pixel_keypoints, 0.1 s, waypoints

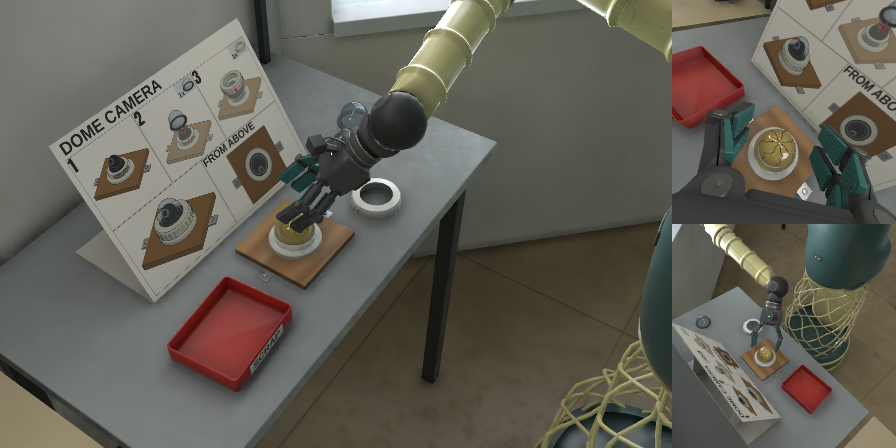R -71 -40 1287, -71 49 50, -2 -73 69, 82. Camera 1017, -1 -69 -73

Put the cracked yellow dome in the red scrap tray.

R503428519452519517453450518
